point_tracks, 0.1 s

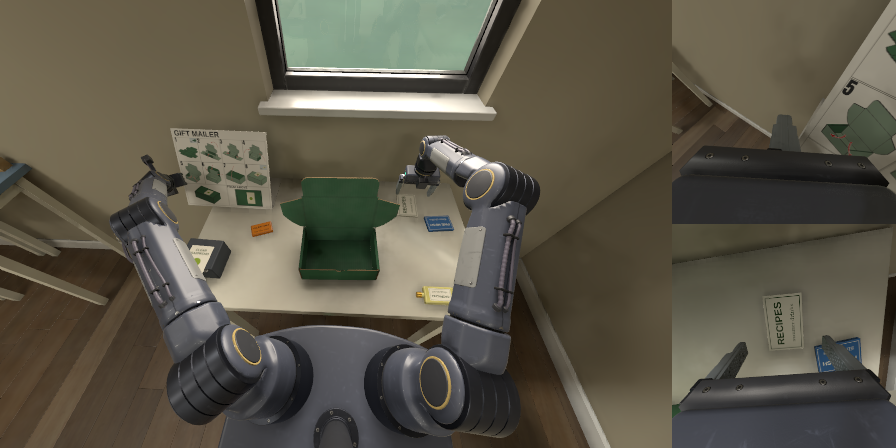R 297 -124 885, 1 47 88, 100 8 -5, 108. L -650 -167 929, -34 -20 92, 90 -36 26, 0. Base. Head 3 54. Camera 749, 0 -58 -81
0: (422.5, 169.9, 0.778)
1: (395.5, 189.7, 0.888)
2: (429.3, 192.0, 0.881)
10: (163.9, 182.7, 0.819)
11: (176.6, 180.8, 0.932)
12: (171.3, 182.3, 0.926)
base: (0.000, 0.000, 0.000)
head: (0.061, 0.943)

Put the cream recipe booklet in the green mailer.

0: (422.6, 169.9, 0.778)
1: (395.5, 189.7, 0.888)
2: (429.3, 192.0, 0.881)
10: (170.4, 185.8, 0.842)
11: (182.2, 182.6, 0.954)
12: (177.0, 184.1, 0.949)
head: (0.060, 0.943)
